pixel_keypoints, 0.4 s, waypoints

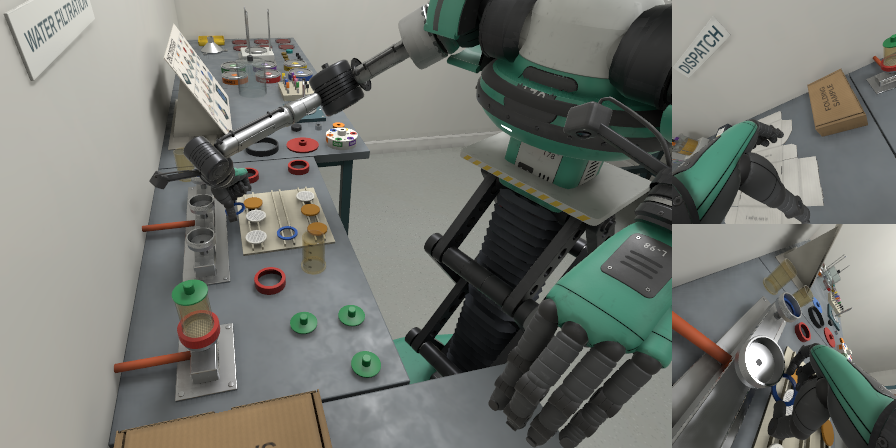R -230 -29 944, 19 75 63, -20 -60 77, 25, tips 16 19 107, 16 74 108, 6 45 64, -10 43 57, -21 41 52. L 180 120 348, -4 80 59, 82 -31 48, 96, tips 15 12 123, 21 -106 124, 4 -106 125, -13 -107 122, -28 -104 102. Camera 585, 3 -80 -60

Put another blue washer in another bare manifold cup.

R377384467396460476391452461t500504499i501496499m500500500r500500499l500500500 L774551501
